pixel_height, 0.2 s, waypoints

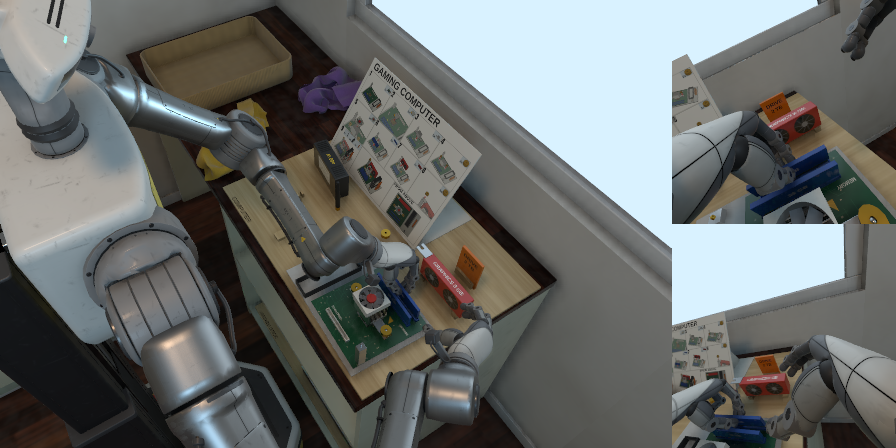R 220 947 491, -29 64 71, 92 0 38, 69, tips 12 8 134, 26 94 136, 7 94 135, -11 43 71. L 153 1054 626, 14 98 -16, -87 5 -49, 2, tips 17 -40 134, 26 -58 135, 7 -58 135, -11 -46 60. Base. Camera 1133, 0 79 61, 100 0 0

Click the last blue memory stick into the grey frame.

R447318185500500500500t500500500i499501500m500501500r500500500 L402287075501500499498t499484494i498508497m500508496r500500500 B500500500
